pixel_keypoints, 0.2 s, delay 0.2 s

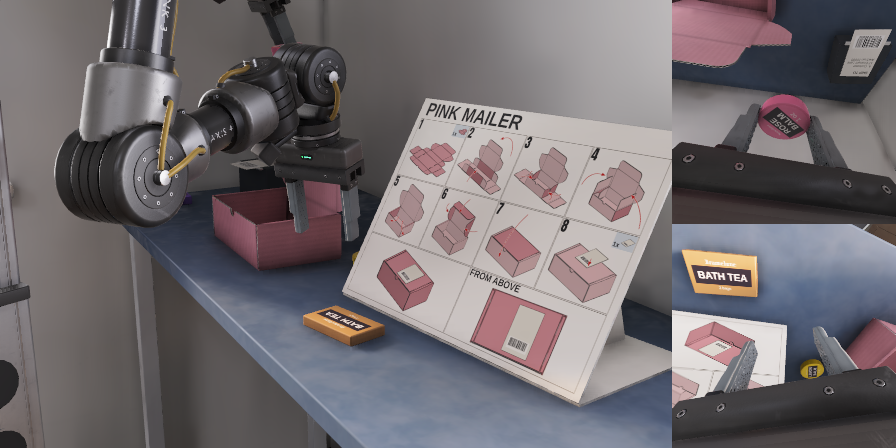R -13 3 1136, 10 91 39, -84 -13 52, 69. L -90 -323 1539, 36 86 36, -34 -24 91, 57. Base. Camera 406, -1 -97 -26

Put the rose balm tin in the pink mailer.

R476374496515508496460495496 L421140495442229494453231497 B414504448
